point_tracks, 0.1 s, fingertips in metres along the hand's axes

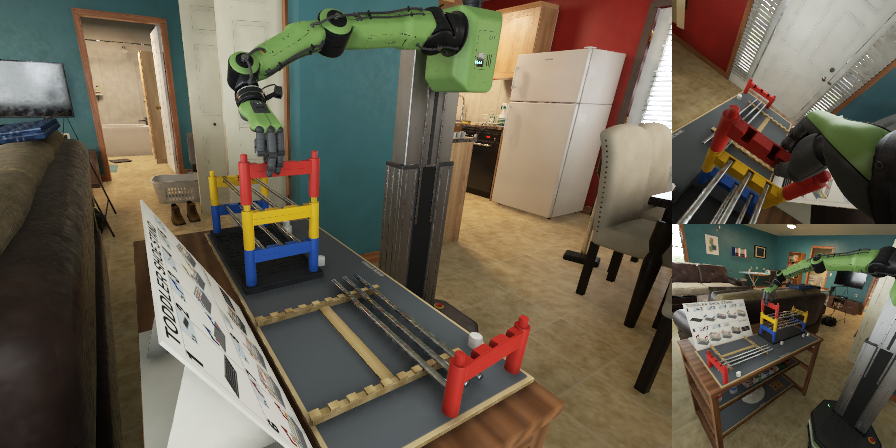R -140 -125 759, 0 96 29, 52 25 -82, 12, tips 15 38 125, 21 66 127, 3 65 130, -10 40 66. Base. Camera 441, 3 -94 -34
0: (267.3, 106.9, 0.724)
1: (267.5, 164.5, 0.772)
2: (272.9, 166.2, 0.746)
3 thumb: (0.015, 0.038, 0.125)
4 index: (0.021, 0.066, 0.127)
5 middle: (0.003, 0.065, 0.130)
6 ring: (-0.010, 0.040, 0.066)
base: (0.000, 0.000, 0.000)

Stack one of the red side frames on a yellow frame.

0: (267.4, 109.1, 0.726)
1: (268.6, 166.7, 0.769)
2: (272.0, 167.8, 0.753)
3 thumb: (0.017, 0.063, 0.115)
4 index: (0.020, 0.052, 0.123)
5 middle: (0.004, 0.054, 0.127)
6 ring: (-0.010, 0.040, 0.065)
